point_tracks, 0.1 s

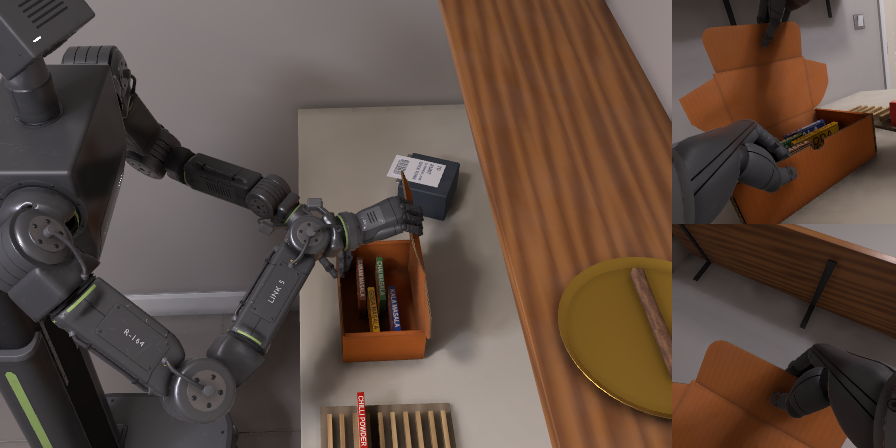R 130 -9 1367, 67 15 73, 67 -54 -50, 0, tips 13 31 104, 17 45 105, 3 43 104, -10 40 102, -24 47 91. L 4 94 1547, 28 94 20, -92 21 32, 0, tips 13 -33 104, 18 -46 106, 3 -43 104, -10 -38 103, -23 -40 92. Base. Camera 1230, -1 -71 -71
0: (366.2, 205.8, 1.279)
1: (406.4, 220.8, 1.372)
2: (414.8, 214.4, 1.362)
3: (0.013, 0.031, 0.104)
4: (0.017, 0.045, 0.105)
5: (0.003, 0.043, 0.104)
6: (-0.010, 0.040, 0.102)
7: (-0.024, 0.047, 0.091)
10: (319.5, 213.2, 1.523)
11: (332.4, 272.1, 1.550)
12: (341.9, 270.1, 1.543)
13: (0.013, -0.033, 0.104)
14: (0.018, -0.046, 0.106)
15: (0.003, -0.043, 0.104)
16: (-0.010, -0.038, 0.103)
17: (-0.023, -0.040, 0.092)
base: (0.000, 0.000, 0.000)

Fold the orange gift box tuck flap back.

0: (352.6, 216.6, 1.295)
1: (402.2, 223.7, 1.377)
2: (408.8, 216.5, 1.365)
3: (0.014, 0.046, 0.098)
4: (0.017, 0.038, 0.102)
6: (-0.010, 0.038, 0.101)
7: (-0.024, 0.046, 0.091)
10: (319.5, 213.1, 1.523)
11: (332.5, 271.9, 1.550)
12: (341.9, 270.0, 1.543)
13: (0.014, -0.046, 0.099)
14: (0.017, -0.035, 0.102)
15: (0.003, -0.041, 0.104)
16: (-0.010, -0.036, 0.102)
